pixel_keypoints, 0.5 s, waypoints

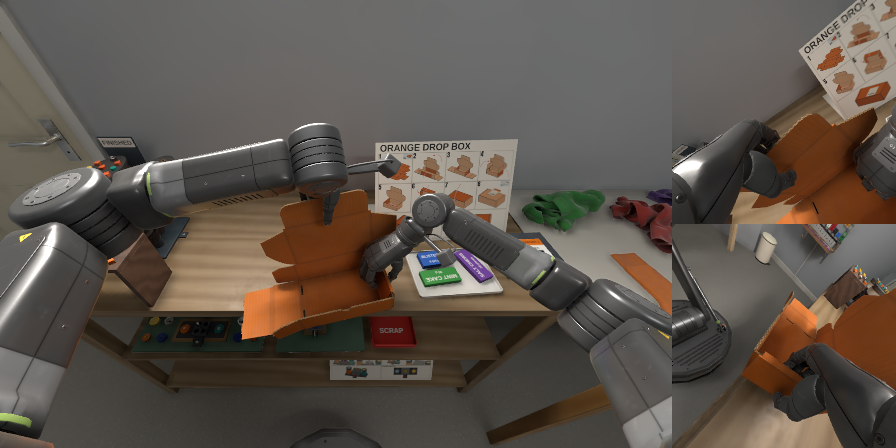R 115 141 639, 8 72 69, -98 19 -8, 20, tips 15 33 123, 21 67 125, 4 67 124, -12 66 121, -28 66 109. L -19 -22 542, -1 69 72, 10 72 -69, 20, tips 15 -30 124, 21 -64 125, 4 -64 125, -13 -65 122, -28 -67 110. Base. Head 0 42. Camera 1408, 0 -72 -69

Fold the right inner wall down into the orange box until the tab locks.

R547521469555568473535574472t500498500i500500501m500500501r500500500l500500500 L489410500491491504489476496t500501500i500500500m500500500r499501500l500500500 B500500500
